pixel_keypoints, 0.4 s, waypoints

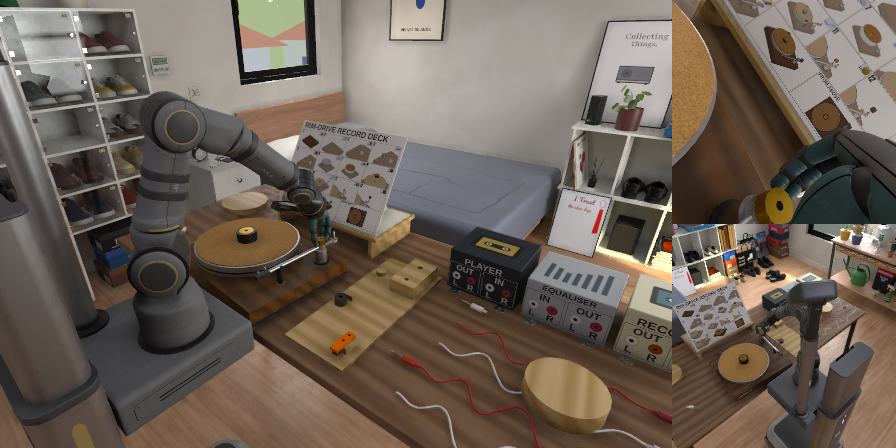R -43 41 1078, 2 90 43, 41 -40 82, 29, tips 13 18 104, 18 61 106, 4 60 105. Base. Camera 1417, -2 -90 -44

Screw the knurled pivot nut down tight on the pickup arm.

R481458498487526503480516496t500500500i500500500m500500500 B500500500
